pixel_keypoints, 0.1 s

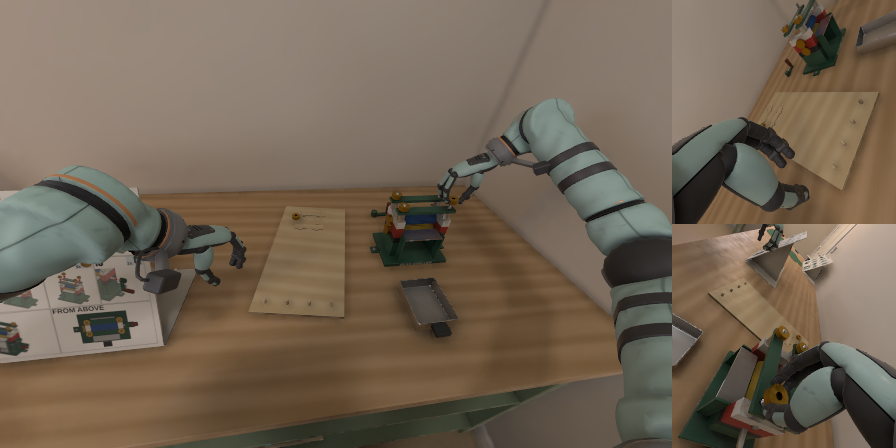R 283 -60 545, -5 77 64, -98 -15 10, 18, tips 12 24 104, 20 53 105, 5 55 105. L -188 79 386, -4 77 63, -44 55 -71, 30, tips 12 -18 105, 20 -61 105, 5 -61 105. Base. Camera 475, 4 -77 -63

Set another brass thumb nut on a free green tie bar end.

R638389500621462501611461498t501515495i499493498m500491497 L367484499379582504400554495t500499500i500500500m500500500 B500500500
